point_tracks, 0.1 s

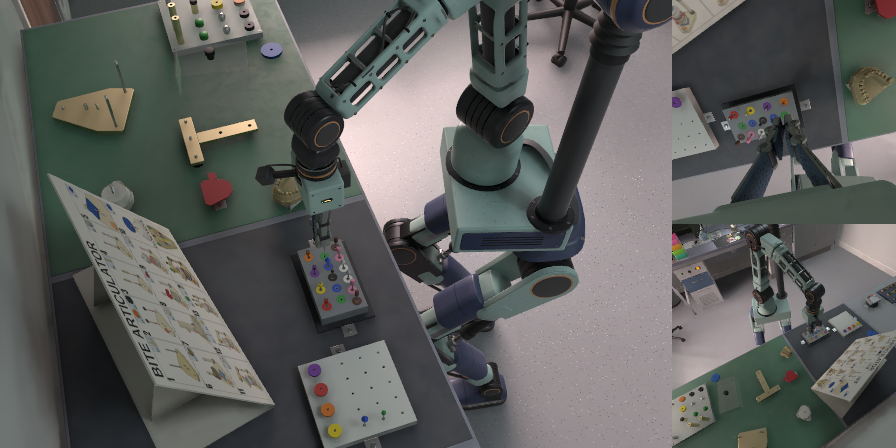R -26 19 1282, 2 60 80, -31 -76 57, 5. Base. Camera 1138, -1 -59 -80
0: (317.2, 190.2, 1.186)
1: (322.0, 239.3, 1.275)
2: (317.6, 228.3, 1.289)
base: (0.000, 0.000, 0.000)

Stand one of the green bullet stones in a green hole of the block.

0: (318.0, 194.2, 1.192)
1: (321.7, 241.2, 1.284)
2: (318.3, 232.4, 1.295)
